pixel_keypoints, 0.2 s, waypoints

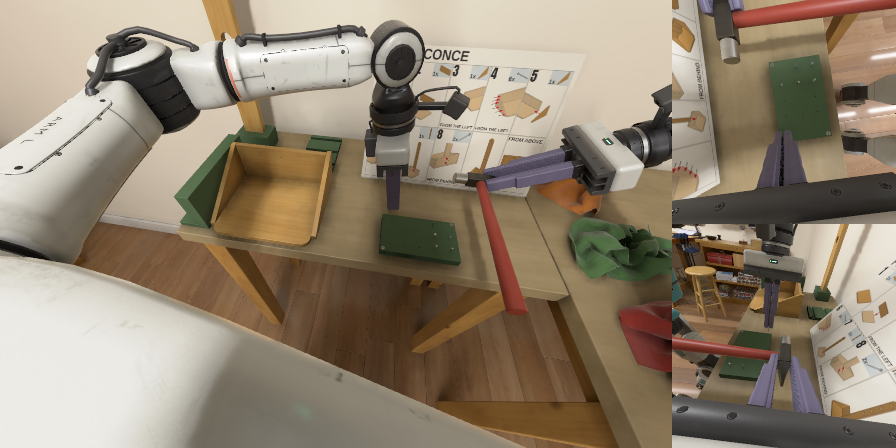R 305 -88 442, -84 17 51, 21 -77 60, 20. L 121 -47 476, 19 64 75, -18 77 -61, 2. Base. Head 20 52. Camera 415, 0 -62 -79

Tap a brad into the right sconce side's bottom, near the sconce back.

R738404499655436512653427485 L545368554541446555542439546 E499500
